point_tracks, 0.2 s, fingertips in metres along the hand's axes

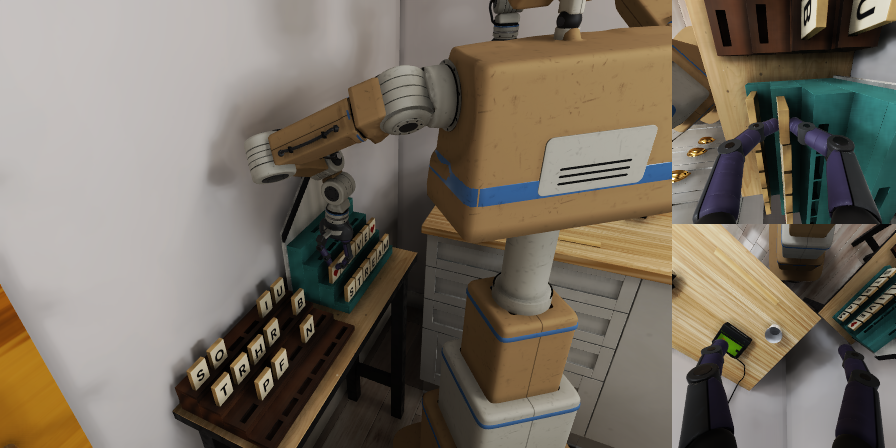R 431 -340 1188, 6 86 51, -98 14 -12, 126, tips 0 -74 146, 0 74 147. L -5 108 1216, -5 83 56, -88 -29 36, 7, tips 0 12 145, 0 -12 146. Base. Camera 1646, -6 -86 -51
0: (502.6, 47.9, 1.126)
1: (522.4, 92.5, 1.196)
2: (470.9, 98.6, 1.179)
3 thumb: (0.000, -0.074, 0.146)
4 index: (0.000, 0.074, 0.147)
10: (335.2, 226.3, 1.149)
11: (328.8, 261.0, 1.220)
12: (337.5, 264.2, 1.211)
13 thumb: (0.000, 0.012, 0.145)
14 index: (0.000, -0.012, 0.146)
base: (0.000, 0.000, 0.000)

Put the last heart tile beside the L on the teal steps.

0: (502.7, 47.9, 1.126)
1: (522.4, 92.6, 1.196)
2: (470.9, 98.5, 1.179)
10: (335.3, 227.7, 1.151)
11: (330.0, 262.6, 1.221)
12: (336.4, 265.0, 1.214)
13 thumb: (0.000, 0.003, 0.142)
14 index: (0.000, 0.002, 0.140)
